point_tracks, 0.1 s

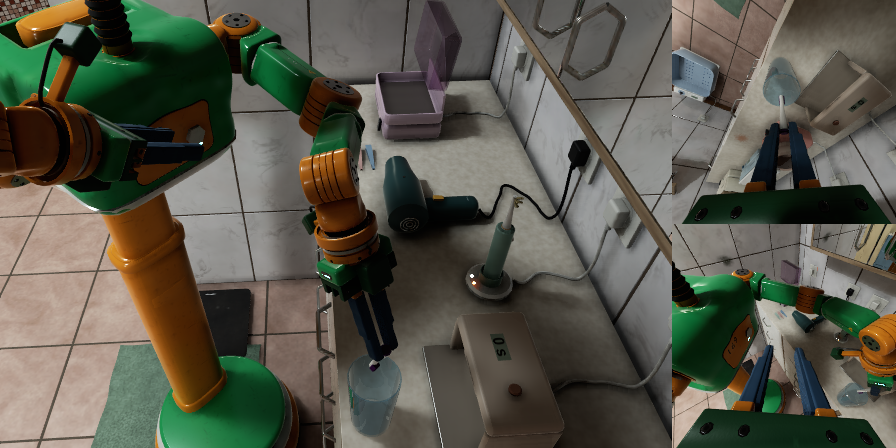R -171 -86 580, 36 -13 92, 86 44 -27, 30. L 56 147 658, 27 86 42, 76 -46 45, 13. Camera 779, -1 -71 -71
0: (89.4, 141.7, 0.469)
1: (158.5, 134.2, 0.587)
2: (194.7, 152.7, 0.573)
10: (355.7, 261.8, 0.607)
11: (390.7, 335.8, 0.665)
12: (371.0, 351.2, 0.650)

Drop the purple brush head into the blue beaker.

0: (89.6, 141.5, 0.469)
1: (158.6, 134.1, 0.587)
2: (194.8, 152.7, 0.573)
10: (354.1, 272.7, 0.622)
11: (384.6, 347.1, 0.677)
12: (372.8, 356.3, 0.668)
